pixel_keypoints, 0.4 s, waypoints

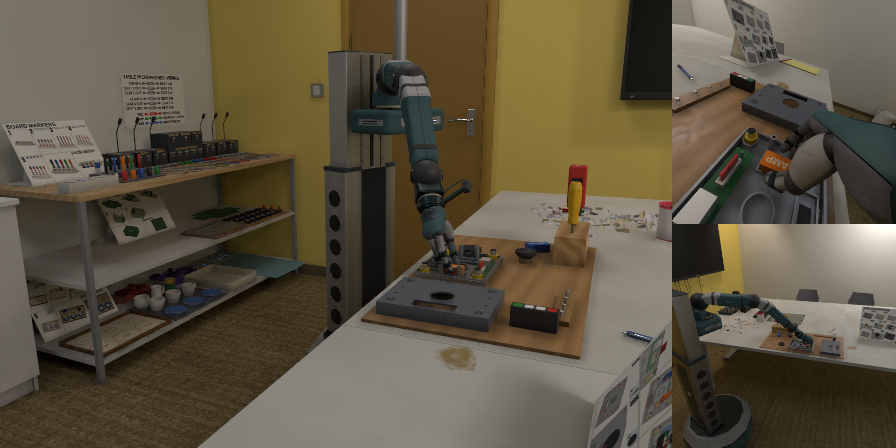R 261 89 1259, 40 92 -1, -47 20 -86, 20, tips 15 23 124, 15 73 125, 6 43 71. Base. Camera 416, -1 -97 -22

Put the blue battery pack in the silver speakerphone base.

R579456514602525510598530515t500500500i500499500m500500502 B500500500
